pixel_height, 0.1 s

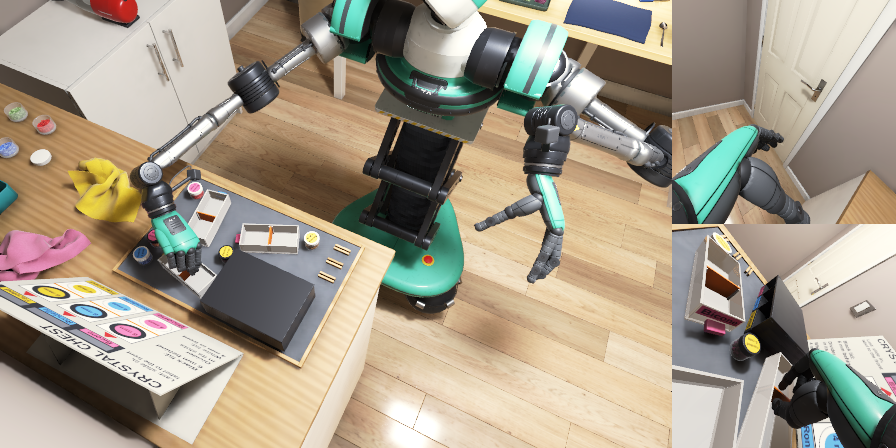R -332 931 465, -12 93 -34, 73 -15 -67, 5, tips 15 33 124, 16 61 126, 7 43 72, -10 40 66, -21 38 58. L 288 682 371, -63 65 -42, -66 -17 73, 96, tips 15 12 123, 21 -106 124, 4 -106 125, -13 -107 122, -28 -104 102. Base. Camera 976, 0 85 53, 100 0 0

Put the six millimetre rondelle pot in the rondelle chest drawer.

R186263057500501499501t500499500i500501500m499501502r500500500l500501501 L506249294
